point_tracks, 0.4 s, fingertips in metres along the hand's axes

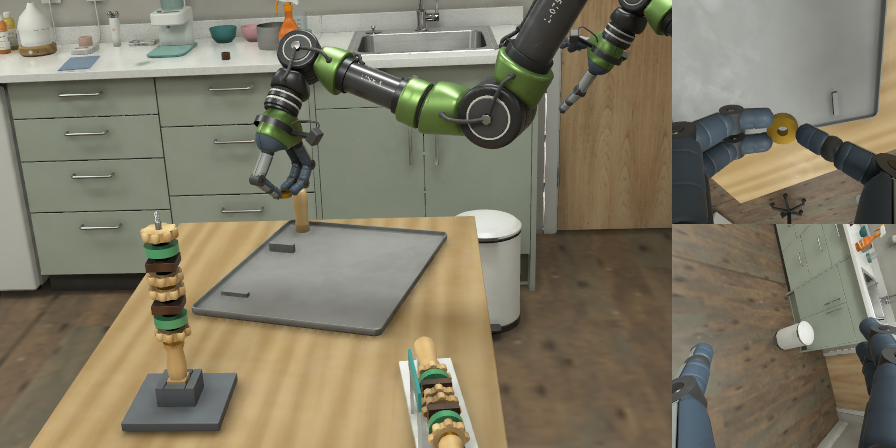R 482 -310 1978, -42 28 86, 15 -92 37, 126, tips 0 -75 146, 12 74 147, -12 74 147. L -88 -47 1612, 5 93 36, -63 31 -71, 17, tips 0 18 128, 12 -17 130, -12 -16 130. Base. Camera 675, -6 -93 -35
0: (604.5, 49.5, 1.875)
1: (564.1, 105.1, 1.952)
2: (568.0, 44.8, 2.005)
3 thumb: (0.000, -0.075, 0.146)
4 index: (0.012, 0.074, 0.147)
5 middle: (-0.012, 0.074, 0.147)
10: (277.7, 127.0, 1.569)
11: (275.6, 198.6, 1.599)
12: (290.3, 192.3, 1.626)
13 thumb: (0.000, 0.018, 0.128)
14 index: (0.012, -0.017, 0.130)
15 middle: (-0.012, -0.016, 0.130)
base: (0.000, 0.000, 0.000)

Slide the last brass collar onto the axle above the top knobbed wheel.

0: (604.4, 49.5, 1.875)
1: (564.0, 105.1, 1.951)
2: (567.9, 44.8, 2.005)
10: (252.3, 112.7, 1.466)
11: (254.8, 188.5, 1.499)
12: (262.7, 184.2, 1.517)
13 thumb: (0.000, 0.015, 0.127)
14 index: (0.012, -0.013, 0.129)
15 middle: (-0.012, -0.013, 0.129)
